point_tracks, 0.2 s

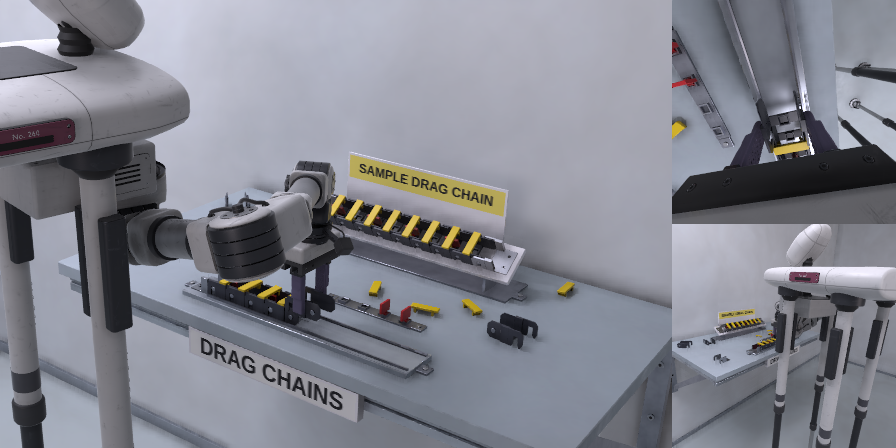R -46 135 1743, -3 93 37, -59 28 -76, 53. Base. Camera 1674, 4 -93 -37
0: (310.7, 236.6, 1.699)
1: (321.3, 292.4, 1.771)
2: (296.2, 306.4, 1.715)
base: (0.000, 0.000, 0.000)

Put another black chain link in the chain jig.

0: (310.6, 246.0, 1.705)
1: (319.4, 302.2, 1.772)
2: (298.4, 314.3, 1.726)
